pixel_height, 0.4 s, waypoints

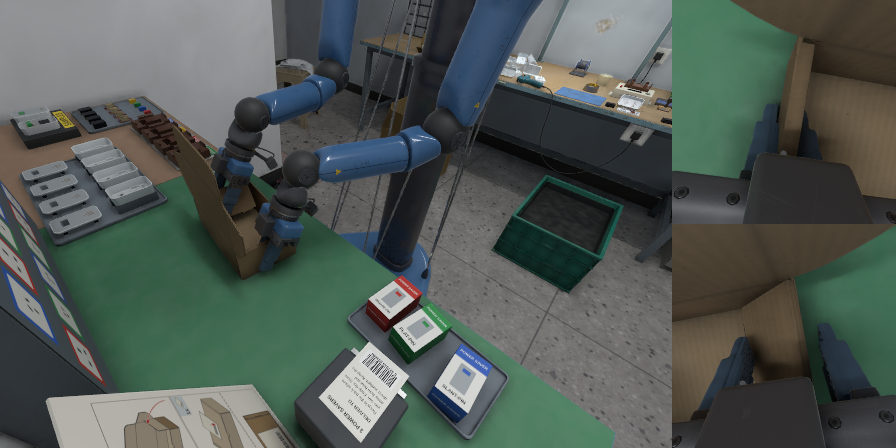R -256 487 598, -39 87 -31, -62 0 79, 60. L -126 522 438, -36 88 -31, -62 2 78, 13. Base. Camera 542, 4 67 74, 100 -6 0

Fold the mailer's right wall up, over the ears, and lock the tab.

R219205031500500500464 L262263016497500502497 B500500500
